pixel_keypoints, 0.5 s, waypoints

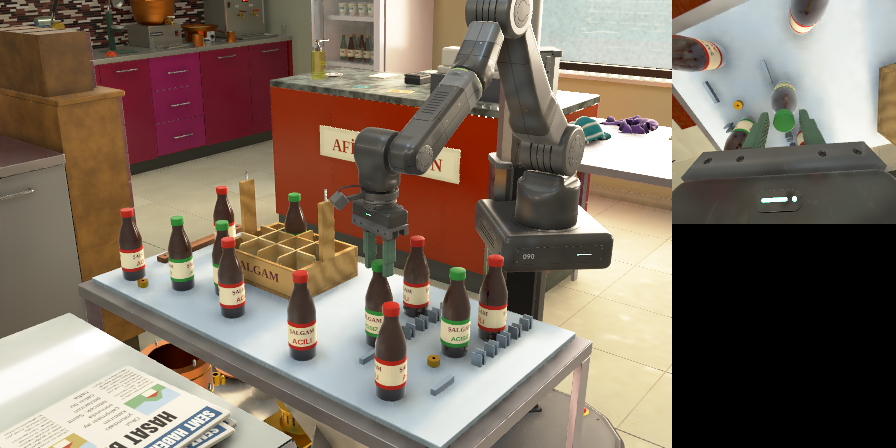R 82 78 1386, 2 94 34, -57 -27 77, 43. Base. Camera 724, -2 -94 -34

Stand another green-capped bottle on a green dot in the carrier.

R542470500545562512539558488 B500500500
